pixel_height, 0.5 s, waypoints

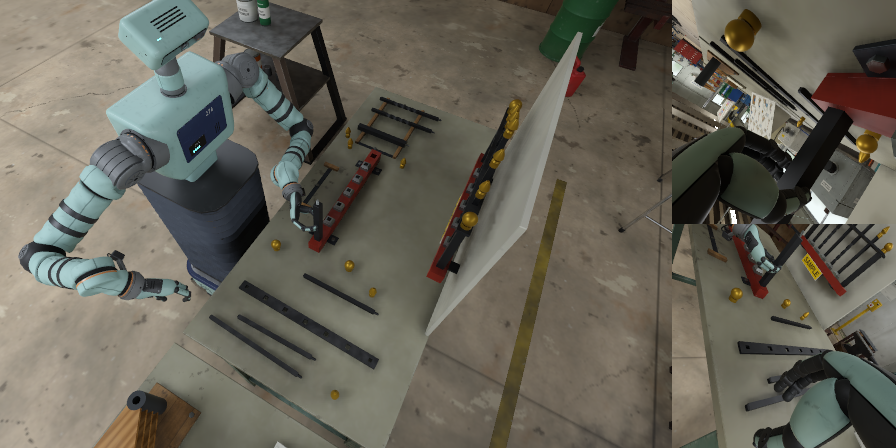R -384 874 334, 0 100 0, 99 0 11, 39, tips 12 14 105, 20 65 106, 6 65 105. L -26 893 582, 87 -3 -49, 48 -20 85, 14, tips 19 -26 104, 21 -54 105, 5 -52 105. Base. Camera 1015, 3 84 54, 100 -4 0

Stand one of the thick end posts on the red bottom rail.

R173296141t500499500m500500500 L316224115500500500486t499485495i498509497m500507497 B500500500
